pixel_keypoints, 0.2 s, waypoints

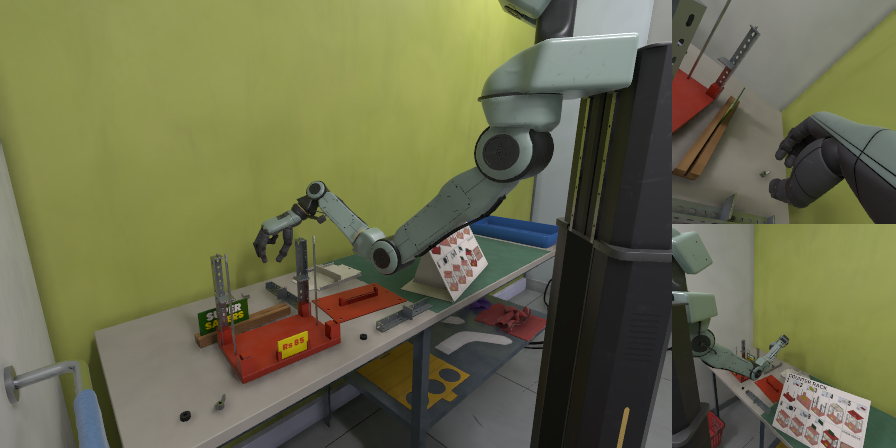R -213 109 1157, -23 93 28, -90 -10 -42, 29, tips 20 32 149, 31 81 150, 8 80 150, -13 48 80. Base. Camera 528, -2 -97 -24

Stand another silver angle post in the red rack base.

R444502525446552520434553521t500500500i500499500m500499500r500500500 B500500501
